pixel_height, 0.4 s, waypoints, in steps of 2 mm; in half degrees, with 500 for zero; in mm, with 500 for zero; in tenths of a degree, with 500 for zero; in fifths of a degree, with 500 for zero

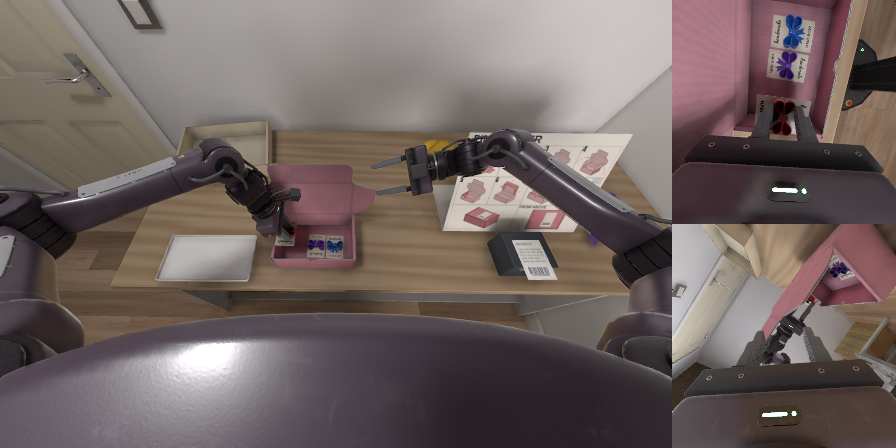R 109 458 392, -94 34 1, 22 62 -75, 55. L -142 599 321, 25 97 1, 2 0 -100, 30. Base. Head 0 60. Camera 1553, 0 87 50, 100 0 0

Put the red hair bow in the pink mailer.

R378179547 L297240444500504500498 B500500500
